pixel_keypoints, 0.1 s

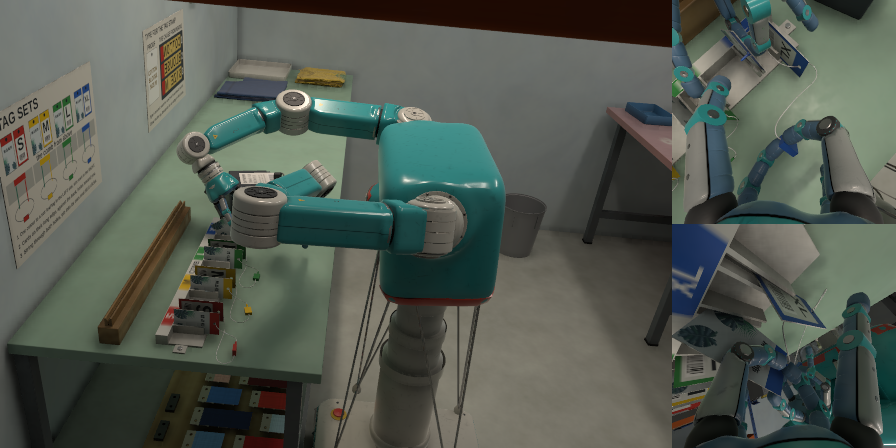R -226 -11 1538, 57 81 13, 80 -52 -30, 0, tips 0 -6 111, 84 0 118, 0 6 110, -75 0 122. L -142 19 1499, -46 53 71, 17 -74 65, 2, tips 0 8 111, 75 0 122, 0 -8 111, -76 0 122. Base. Camera 788, 8 -88 -46

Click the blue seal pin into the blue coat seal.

R380433500t500506495i501500500m500491494r500500500 L462474499435503494435512498t500495497i501500500m500508495r501500500 B500500500
